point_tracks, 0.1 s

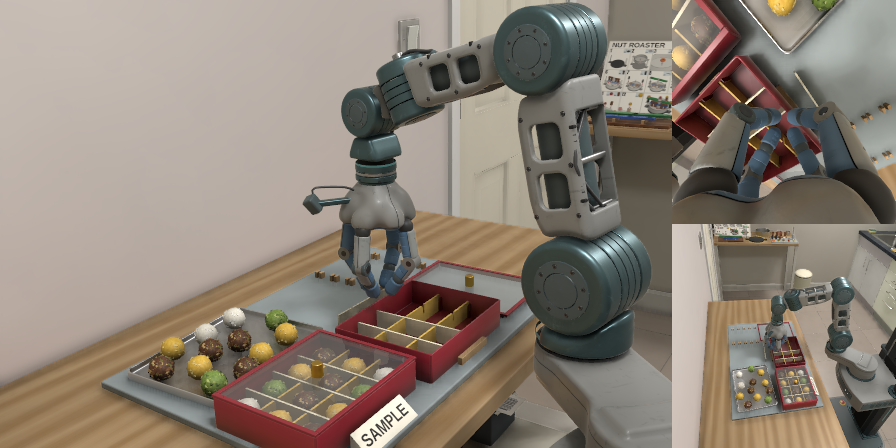R 66 88 1129, 5 95 30, 51 -28 81, 19, tips 0 -19 158, 19 0 157, 0 19 158, -19 0 158. Base. Camera 520, -5 -95 -30
0: (376.1, 205.1, 1.093)
1: (372.4, 285.7, 1.113)
2: (384.4, 276.8, 1.145)
3: (0.000, -0.019, 0.158)
4: (0.019, 0.000, 0.157)
5: (0.000, 0.019, 0.158)
6: (-0.019, 0.000, 0.158)
base: (0.000, 0.000, 0.000)

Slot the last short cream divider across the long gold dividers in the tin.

0: (370.7, 201.9, 1.118)
1: (370.3, 281.0, 1.136)
2: (375.5, 271.8, 1.172)
4: (0.018, 0.000, 0.157)
6: (-0.019, 0.000, 0.157)
